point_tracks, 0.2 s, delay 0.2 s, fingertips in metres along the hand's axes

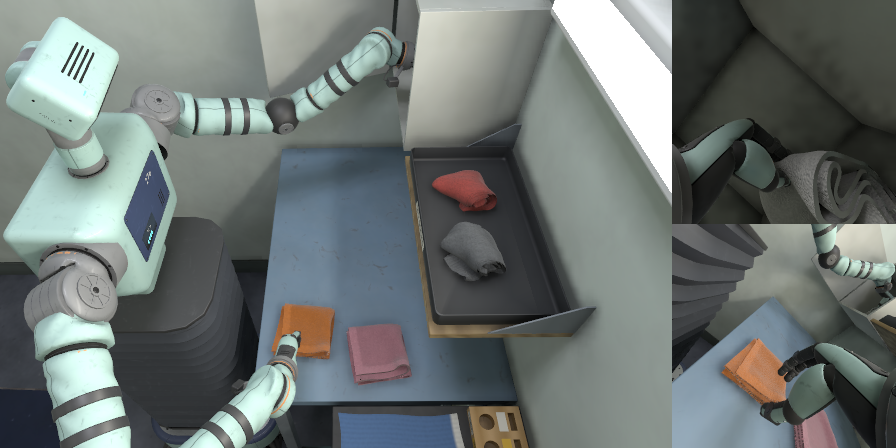R -102 298 1014, 7 46 88, 18 -88 44, 40, tips 13 13 104, 17 65 105, 4 66 105. L 278 -349 1106, 59 50 64, -81 39 44, 1, tips -1 -29 103, 18 -38 104, 3 -46 109. Base. Camera 1072, -2 -63 -77
0: (280.6, 342.8, 0.908)
1: (286.8, 368.5, 1.000)
2: (292.8, 341.6, 1.027)
3 thumb: (0.013, 0.013, 0.104)
4 index: (0.017, 0.065, 0.105)
5 middle: (0.004, 0.066, 0.105)
10: (425.5, 44.5, 1.030)
11: (443.9, 83.3, 1.111)
12: (451.7, 78.9, 1.102)
13 thumb: (-0.001, -0.029, 0.103)
14 index: (0.018, -0.038, 0.104)
15 middle: (0.003, -0.046, 0.109)
base: (0.000, 0.000, 0.000)

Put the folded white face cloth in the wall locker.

0: (280.6, 342.9, 0.907)
1: (286.8, 368.6, 1.000)
2: (292.8, 341.8, 1.027)
4 index: (0.018, 0.065, 0.105)
10: (432.2, 52.5, 1.046)
11: (449.4, 90.4, 1.127)
12: (456.9, 86.3, 1.119)
13 thumb: (0.015, -0.058, 0.091)
14 index: (0.016, -0.024, 0.096)
15 middle: (0.005, -0.029, 0.099)
